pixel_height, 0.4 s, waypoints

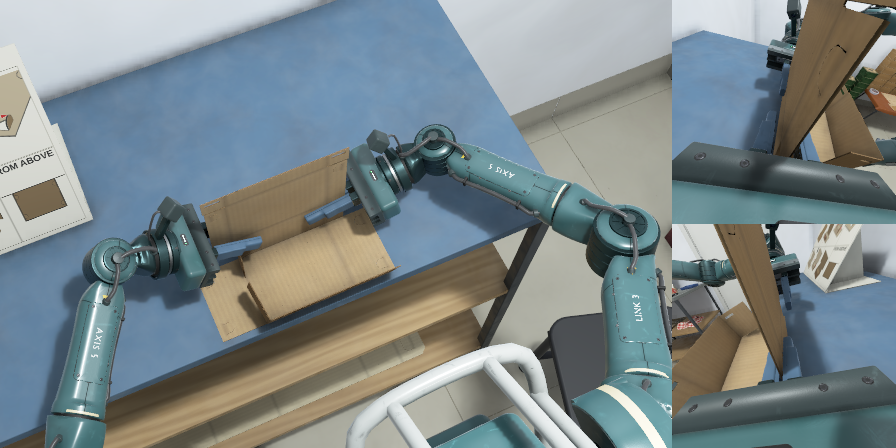R -26 1205 602, -89 22 -40, -42 -3 91, 1. L -117 1187 559, 84 38 39, 42 2 -91, 23. Base. Camera 1262, 1 90 44, 100 -1 0

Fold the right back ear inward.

R311213056500500500499 L247233076501500500477
